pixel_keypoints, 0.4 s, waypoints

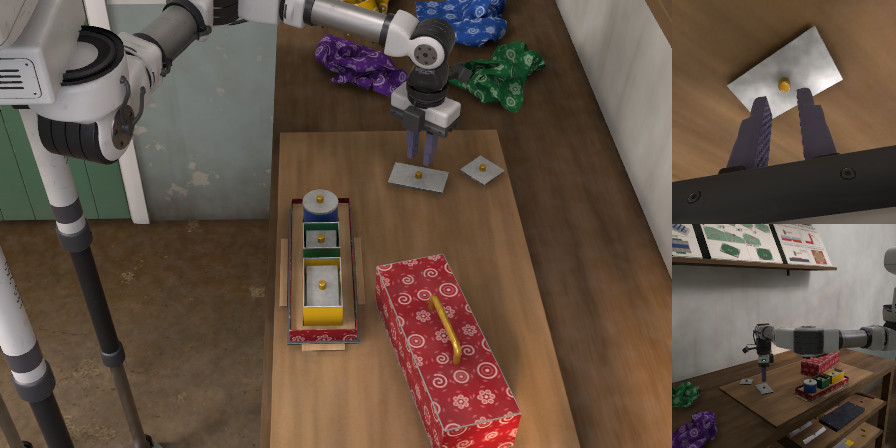R 149 -124 1524, -1 72 69, 80 42 -43, 23. Base. Camera 1037, 0 -72 -69

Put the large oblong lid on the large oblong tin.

R587338518 B500500500
